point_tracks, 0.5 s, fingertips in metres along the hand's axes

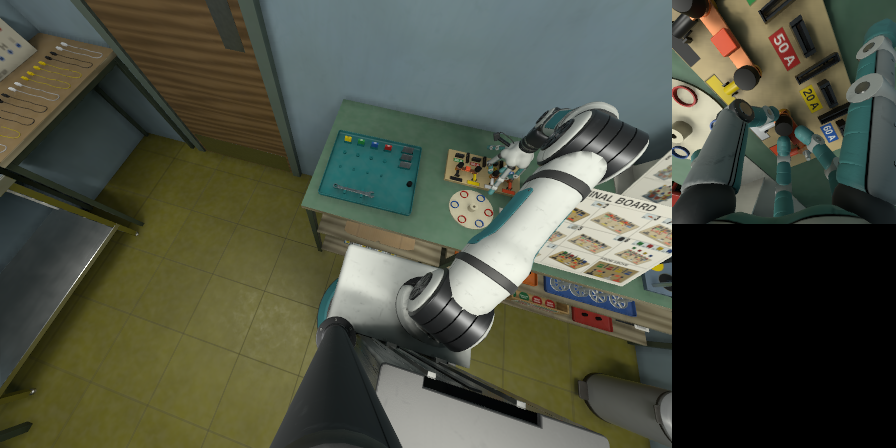R 648 -208 900, 0 36 93, 98 21 -8, 30, tips 0 -23 146, 110 -36 132, 13 18 146, -14 19 146, -108 -35 134. Base. Camera 818, 0 -36 -93
0: (519.5, 151.5, 0.788)
1: (490.1, 169.9, 0.902)
2: (502.9, 172.3, 0.898)
3 thumb: (0.000, -0.023, 0.146)
4 index: (0.110, -0.036, 0.132)
5 middle: (0.013, 0.018, 0.146)
6 ring: (-0.014, 0.019, 0.146)
7 little: (-0.108, -0.035, 0.134)
base: (0.000, 0.000, 0.000)

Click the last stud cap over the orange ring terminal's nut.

0: (521.3, 149.3, 0.777)
1: (491.2, 168.4, 0.891)
2: (504.3, 170.6, 0.887)
3 thumb: (0.000, -0.024, 0.146)
4 index: (0.112, -0.037, 0.129)
5 middle: (0.013, 0.019, 0.146)
6 ring: (-0.013, 0.019, 0.147)
7 little: (-0.113, -0.036, 0.129)
